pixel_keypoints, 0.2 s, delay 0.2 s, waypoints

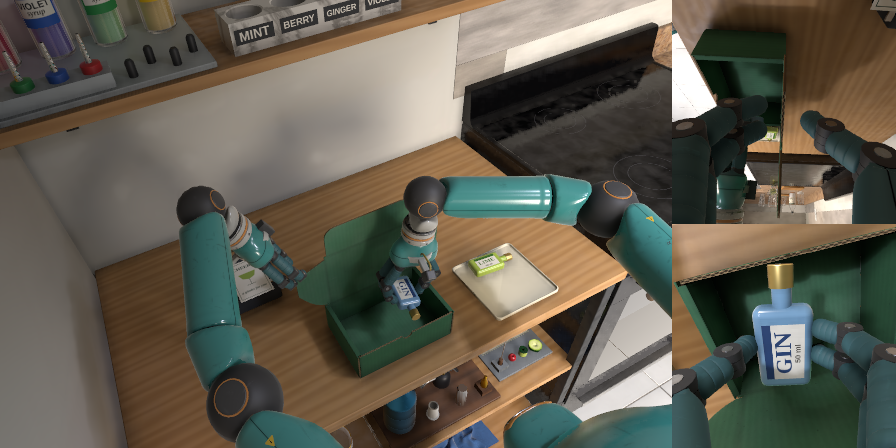R 138 132 1010, -5 75 66, -96 16 -25, 41, tips 0 -29 145, 12 29 146, -12 29 146. L -84 83 947, 52 45 73, -44 -59 68, 26, tips 0 22 146, 12 -21 147, -12 -21 147. Base. Camera 1799, -8 -73 -68

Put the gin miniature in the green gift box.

R544549495547609495526620494t500515496i500487497m500488497 L414523499449553502460579498t500501500i500500500m500500500 B501500500
